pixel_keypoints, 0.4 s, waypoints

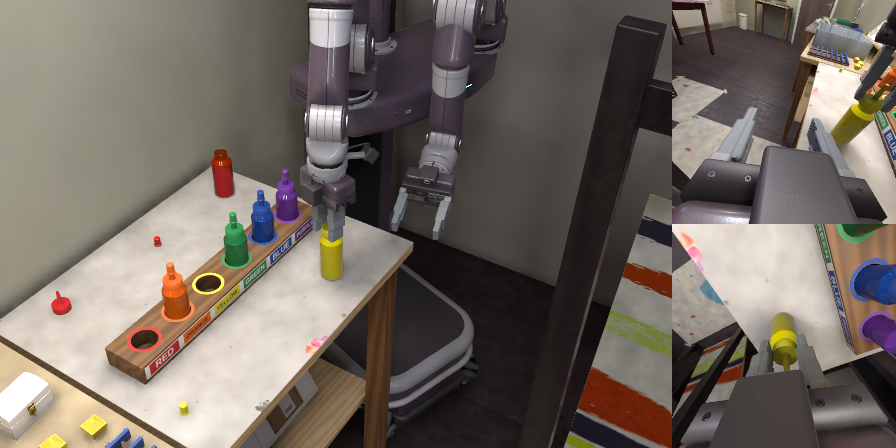R -15 7 1421, 0 78 62, -67 -46 58, 32. L 149 4 1455, -31 77 -56, -95 -20 25, 68. Base. Camera 997, 0 -79 -62

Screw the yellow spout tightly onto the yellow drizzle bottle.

R489423506488509511490499501 L594431500 B500500500
